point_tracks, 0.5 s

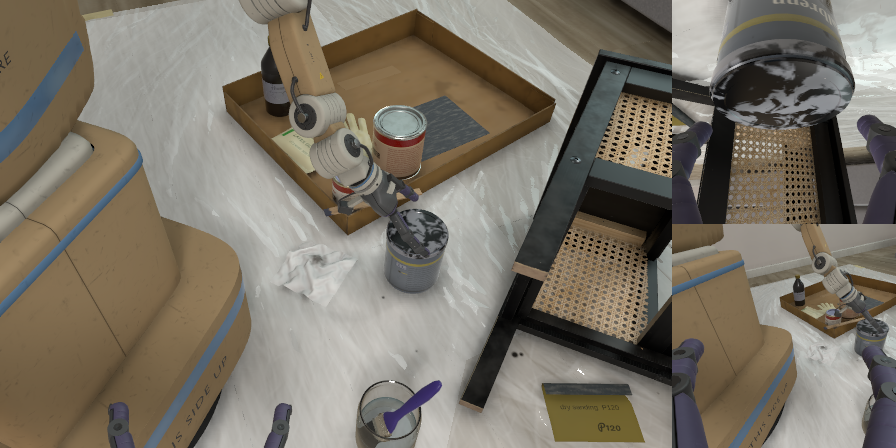R -122 178 515, -11 -60 79, 98 7 19, 126, tips 0 -74 146, 0 74 147. L 153 -3 1052, 65 47 60, -5 -76 65, 120, tips 0 69 146, 0 -68 146. Camera 942, 0 -66 -75
0: (189.9, 556.9, 0.420)
1: (118.2, 416.7, 0.501)
2: (281.6, 416.9, 0.529)
3: (0.000, -0.074, 0.146)
4: (0.000, 0.074, 0.147)
10: (378.3, 188.8, 0.981)
11: (411.7, 194.4, 1.098)
12: (422.5, 250.9, 1.007)
13: (0.000, 0.069, 0.146)
14: (0.000, -0.068, 0.146)

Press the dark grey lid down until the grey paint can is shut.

0: (190.1, 556.7, 0.420)
1: (118.3, 416.5, 0.501)
2: (281.6, 416.7, 0.529)
10: (378.1, 187.3, 0.977)
11: (412.4, 197.1, 1.087)
12: (421.6, 244.8, 1.010)
13: (0.000, 0.057, 0.146)
14: (0.000, -0.056, 0.146)
